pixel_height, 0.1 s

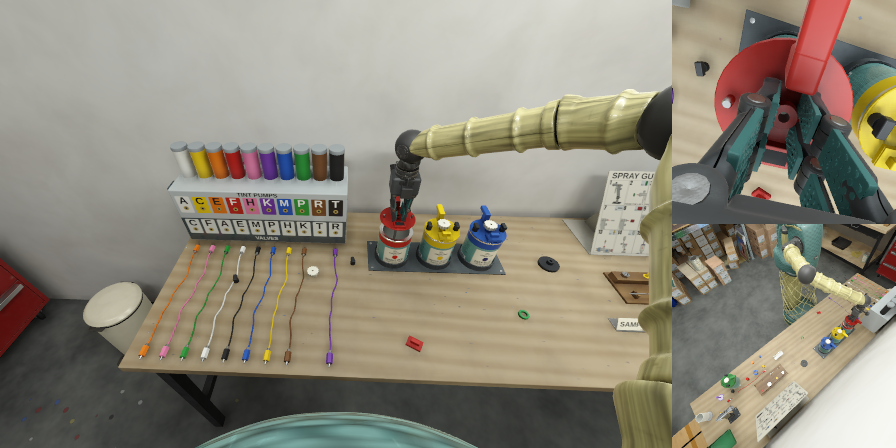R 198 610 700, 0 100 0, 100 0 -4, 17. Base. Camera 817, 0 68 73, 100 0 0

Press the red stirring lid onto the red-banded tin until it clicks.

R398213204500501500483 B500500500
